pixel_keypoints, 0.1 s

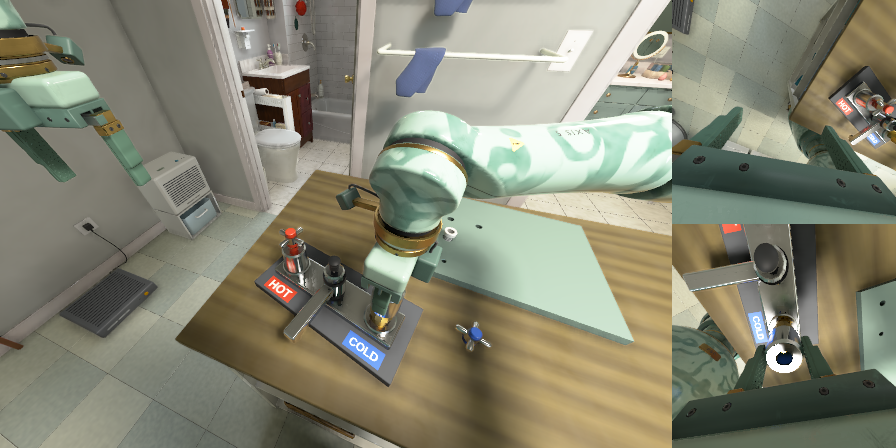R 78 102 341, 1 73 68, 51 -59 62, 47. L -339 -72 322, 0 73 68, 100 6 -6, 110. Base. Camera 441, 0 -73 -69

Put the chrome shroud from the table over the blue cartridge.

R564523514542625521555582501 L185276500 B500500500
